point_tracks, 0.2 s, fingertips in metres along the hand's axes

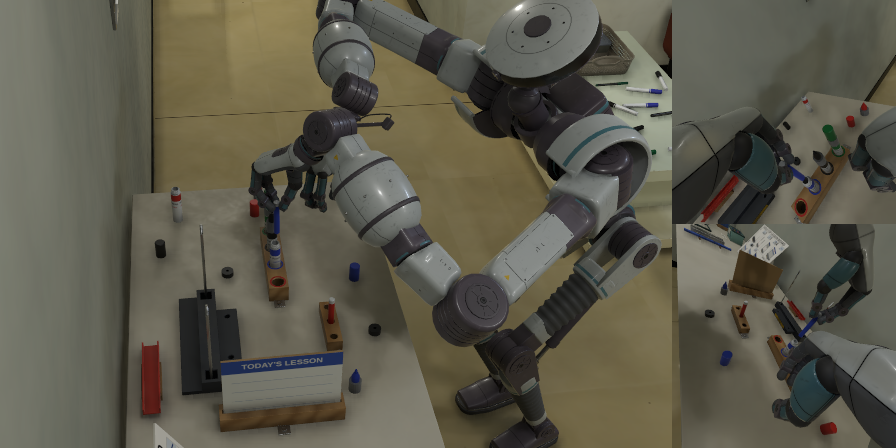R -23 -60 2091, -4 79 62, -63 46 -63, 32, tips 21 32 153, 33 84 154, 9 85 154. L -127 -47 1931, -4 78 62, 96 19 -18, 2, tips 21 -45 153, 34 -67 154, 9 -69 154. Base. Camera 1384, 4 -78 -62
0: (327.3, 154.4, 2.017)
1: (332.4, 192.3, 2.108)
2: (318.2, 202.2, 2.075)
3 thumb: (0.021, 0.032, 0.153)
4 index: (0.033, 0.084, 0.154)
5 middle: (0.009, 0.085, 0.154)
10: (276.5, 155.1, 1.857)
11: (281.3, 202.2, 1.929)
12: (271.5, 200.3, 1.933)
13 thumb: (0.021, -0.045, 0.153)
14 index: (0.034, -0.067, 0.154)
15 middle: (0.009, -0.069, 0.154)
base: (0.000, 0.000, 0.000)

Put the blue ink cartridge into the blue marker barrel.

0: (327.2, 154.6, 2.017)
1: (332.4, 192.5, 2.107)
2: (318.2, 202.3, 2.075)
10: (276.9, 161.9, 1.867)
11: (281.2, 208.4, 1.940)
12: (272.4, 206.6, 1.943)
13 thumb: (0.022, -0.050, 0.151)
14 index: (0.033, -0.064, 0.153)
15 middle: (0.009, -0.067, 0.153)
